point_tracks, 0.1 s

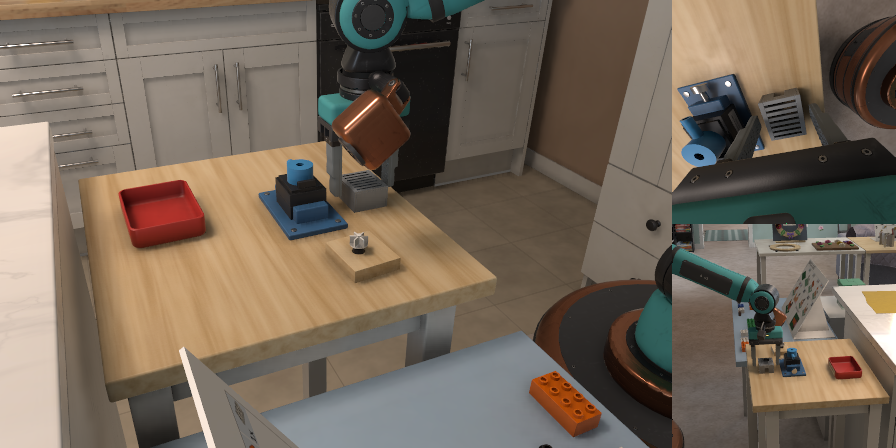R 36 -59 811, 0 87 49, 92 -19 35, 68. Camera 378, 1 -87 -49
0: (363.6, 94.6, 0.752)
1: (331.6, 185.7, 0.796)
2: (389.6, 174.9, 0.827)

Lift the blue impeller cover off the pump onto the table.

0: (360.7, 67.4, 0.733)
1: (334.5, 161.2, 0.780)
2: (381.8, 153.1, 0.804)
